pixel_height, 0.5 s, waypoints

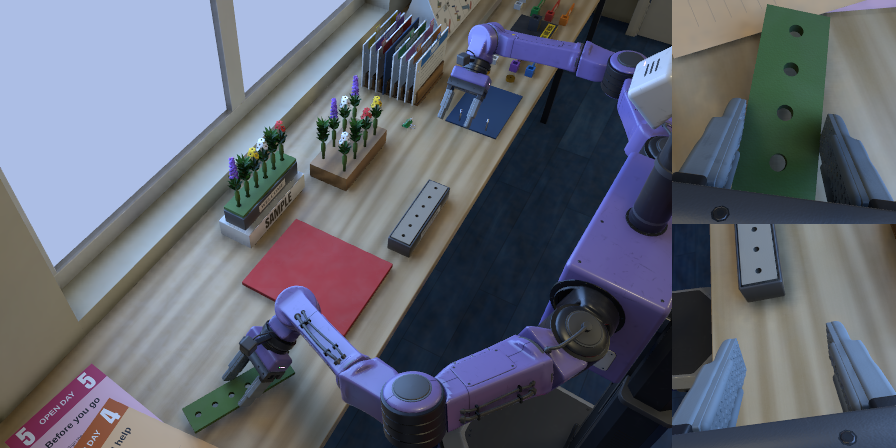R 307 1078 1278, -36 70 -62, -86 0 51, 61. L -184 1177 588, -57 72 -39, -56 0 83, 55. Base. Camera 1225, 0 76 65, 100 -1 0

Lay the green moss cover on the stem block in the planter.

R454117148500500500500 L239381052501549500495 B500500500
